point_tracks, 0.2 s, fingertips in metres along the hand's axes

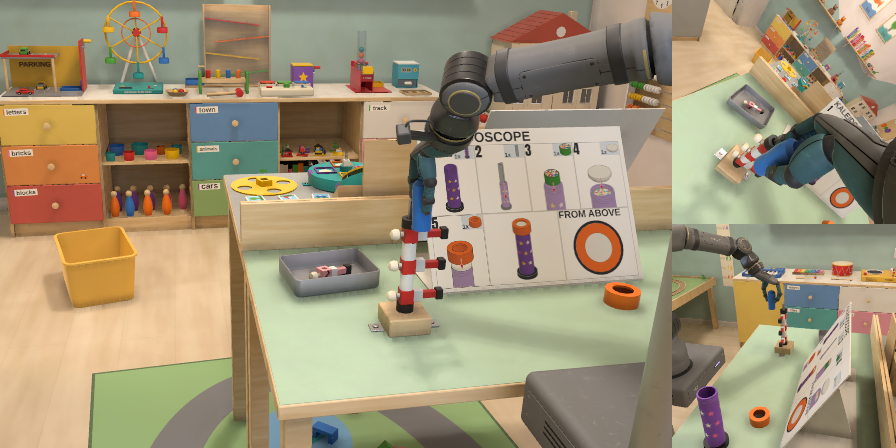R 126 -31 1055, -3 94 33, -18 -33 93, 22, tips 12 21 104, 18 56 106, 4 56 105. Base. Camera 547, 3 -94 -34
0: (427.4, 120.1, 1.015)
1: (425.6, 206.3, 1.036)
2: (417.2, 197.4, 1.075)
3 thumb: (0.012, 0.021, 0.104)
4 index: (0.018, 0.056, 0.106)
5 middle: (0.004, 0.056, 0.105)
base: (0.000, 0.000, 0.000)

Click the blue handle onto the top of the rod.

0: (421.5, 89.5, 1.034)
1: (418.5, 173.3, 1.062)
2: (413.3, 168.3, 1.087)
3 thumb: (0.014, 0.040, 0.098)
4 index: (0.017, 0.043, 0.101)
5 middle: (0.004, 0.050, 0.103)
